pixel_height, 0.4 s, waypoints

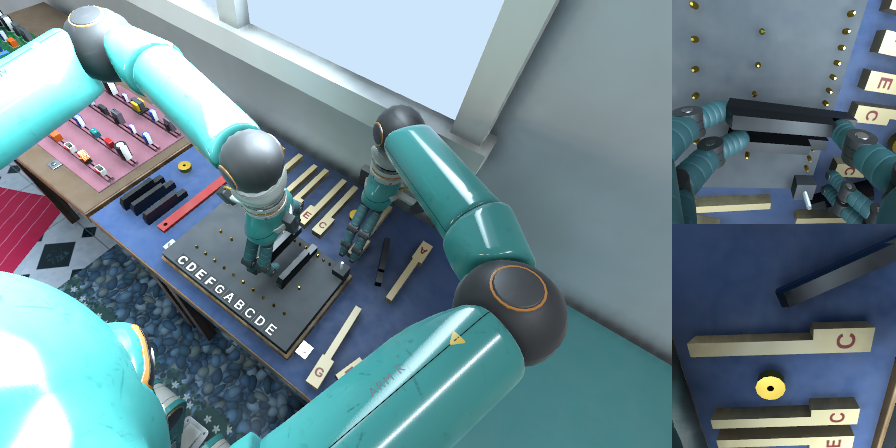R 112 582 412, -1 100 -1, -57 -1 -82, 126, tips 0 -90 136, 12 89 138, -12 88 138. L -60 535 325, 6 99 13, 47 -14 87, 66, tips 0 43 145, 12 -47 147, -12 -34 146. Base. Camera 619, 5 82 57, 100 -7 0

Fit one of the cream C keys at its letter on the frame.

R372224031t500500500i500500500m500500500 L278247076500500500486t500493500i500511500m500498500 B500500500
